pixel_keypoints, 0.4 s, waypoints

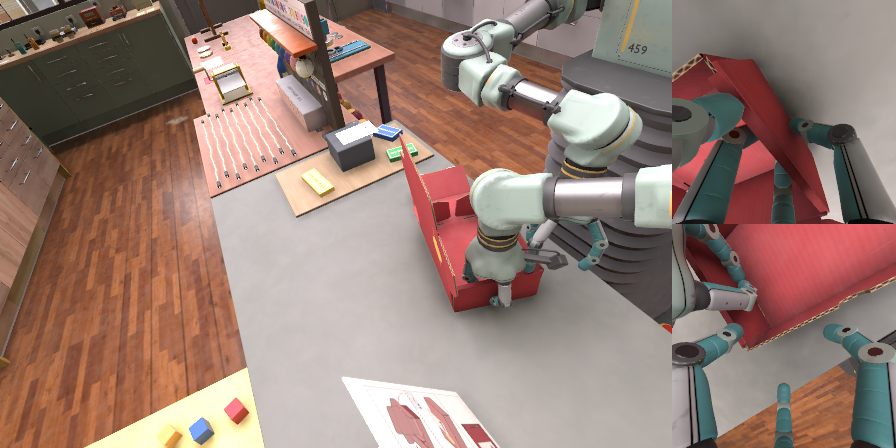R 389 55 670, -1 84 55, 83 -30 47, 100, tips 0 -59 147, 50 29 147, -50 29 147. L 292 128 687, 23 70 68, 11 67 -73, 7, tips 0 16 146, 8 -6 144, -6 -6 144. Base. Camera 650, -23 -70 -68

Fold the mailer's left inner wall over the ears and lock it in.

R724479527688573551721536525t500521501i500500500m500500500 L656542506654610509650597502t500487494i490507494m510508494 B500500500
